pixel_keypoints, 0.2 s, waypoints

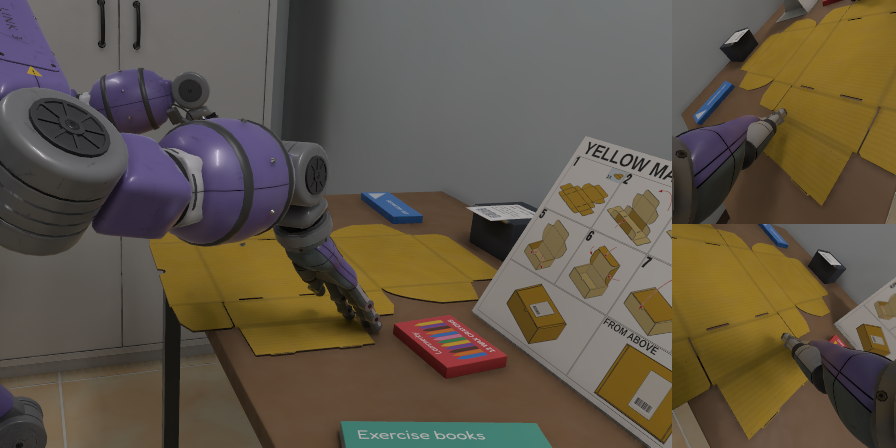R -41 136 865, -25 96 12, 66 8 75, 29, tips 56 104 75, 27 141 100, 4 154 101, -18 145 97. L -228 -31 1333, -32 90 31, -94 -33 -2, 28, tips 56 -104 74, 26 -140 101, 4 -154 101, -17 -145 98. Base. Camera 1172, 8 -95 -31

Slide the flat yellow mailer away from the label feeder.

R444528474401672473435670476t501500500i500503496m500499501r500500500 L356385480329470480350481481t500500500i500497496m500501501r500500500 B500500500
